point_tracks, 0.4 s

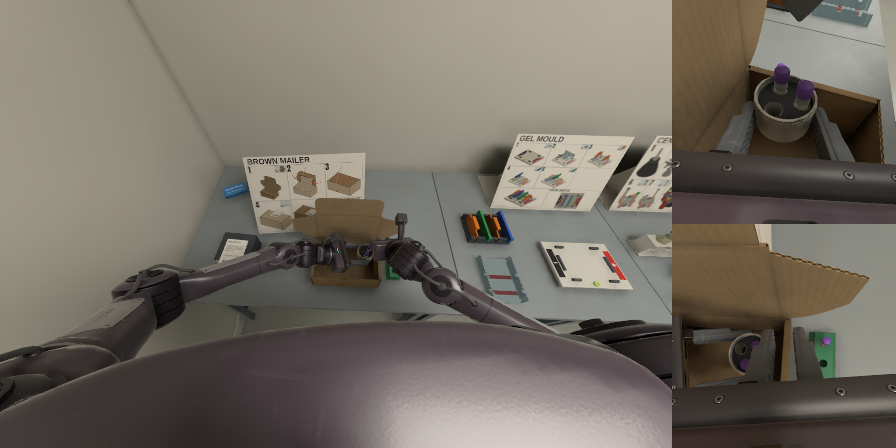R 148 54 698, -6 -14 99, 100 -8 5, 17. L 90 103 765, 89 6 46, 21 83 -52, 52. Base. Camera 791, 0 -53 -85
0: (395.2, 250.2, 0.579)
1: (376.7, 240.8, 0.697)
2: (388.5, 239.8, 0.699)
10: (329.7, 253.1, 0.710)
11: (364.2, 262.8, 0.746)
12: (358.5, 243.9, 0.783)
base: (0.000, 0.000, 0.000)

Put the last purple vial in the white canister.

0: (417.5, 254.9, 0.634)
1: (393.9, 246.4, 0.750)
2: (406.5, 244.2, 0.754)
10: (330.2, 253.2, 0.709)
11: (364.2, 261.5, 0.749)
12: (359.2, 245.1, 0.781)
